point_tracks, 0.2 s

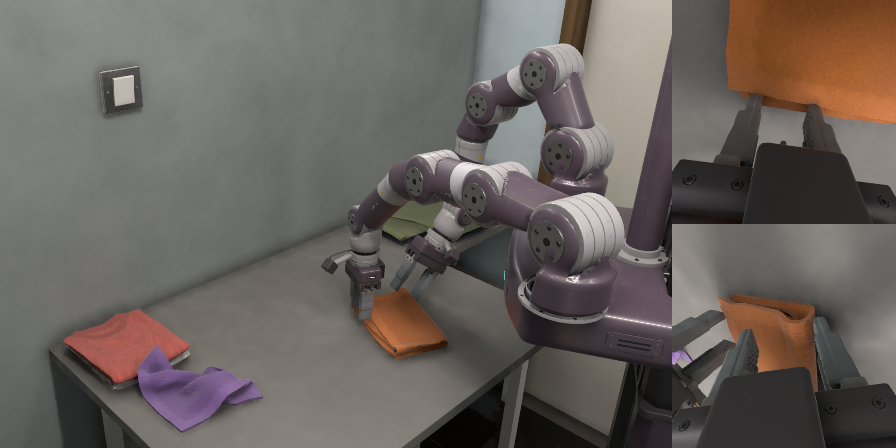R 165 152 1658, -54 83 15, 75 39 54, 55. L 56 190 1597, -3 90 44, 34 42 -84, 42. Base. Camera 1667, 2 -90 -43
0: (433.9, 245.8, 1.640)
1: (394.0, 282.4, 1.638)
2: (416.2, 293.2, 1.678)
10: (362.5, 260.6, 1.545)
11: (365.1, 314.3, 1.571)
12: (355.0, 300.1, 1.623)
base: (0.000, 0.000, 0.000)

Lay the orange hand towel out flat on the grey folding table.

0: (433.8, 245.8, 1.640)
1: (394.0, 282.4, 1.638)
2: (416.2, 293.2, 1.678)
10: (361.9, 258.8, 1.542)
11: (364.4, 312.7, 1.568)
12: (354.3, 298.4, 1.620)
